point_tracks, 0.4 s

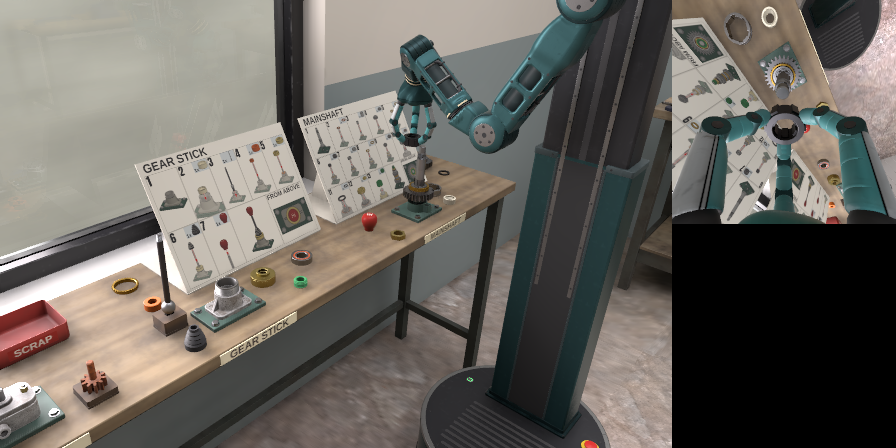R 203 -234 1562, -2 89 46, -22 45 -87, 39, tips 0 -27 152, 25 15 152, -24 14 152. Base. Camera 739, 2 -89 -46
0: (415.0, 90.3, 1.507)
1: (412.5, 131.5, 1.588)
2: (410.1, 138.6, 1.536)
3: (0.000, -0.027, 0.152)
4: (0.025, 0.015, 0.152)
5: (-0.024, 0.014, 0.152)
base: (0.000, 0.000, 0.000)

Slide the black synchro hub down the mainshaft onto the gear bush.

0: (425.3, 102.5, 1.535)
1: (422.0, 143.3, 1.610)
2: (420.5, 148.8, 1.571)
3: (0.000, -0.009, 0.145)
4: (0.004, 0.002, 0.142)
5: (-0.002, 0.005, 0.142)
